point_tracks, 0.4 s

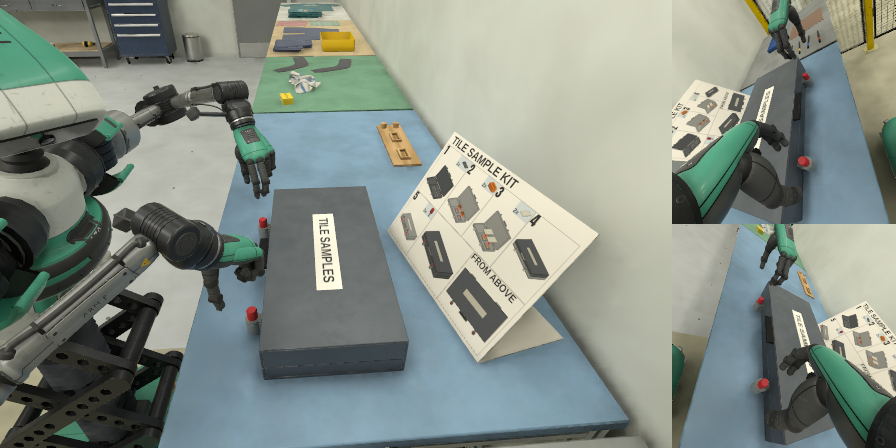R -172 107 668, 0 81 59, 43 -53 73, 62, tips 15 9 125, 24 85 126, 6 85 125, -10 40 66, -22 39 59. L -200 -94 957, 0 82 58, -56 -48 68, 62, tips 15 -8 125, 23 -85 126, 6 -85 126, -10 -40 66, -21 -39 60. Base. Camera 627, 0 -81 -58
0: (221.3, 229.6, 0.597)
1: (217.6, 302.7, 0.638)
2: (247.4, 271.4, 0.698)
3: (0.015, 0.009, 0.125)
4: (0.024, 0.085, 0.126)
5: (0.006, 0.085, 0.125)
6: (-0.010, 0.040, 0.066)
7: (-0.022, 0.039, 0.059)
10: (246.3, 137.7, 0.887)
11: (245.7, 177.5, 0.984)
12: (259.7, 191.5, 0.929)
13: (0.015, -0.008, 0.125)
14: (0.023, -0.085, 0.126)
15: (0.006, -0.085, 0.126)
16: (-0.010, -0.040, 0.066)
17: (-0.021, -0.039, 0.060)
base: (0.000, 0.000, 0.000)

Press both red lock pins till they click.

done
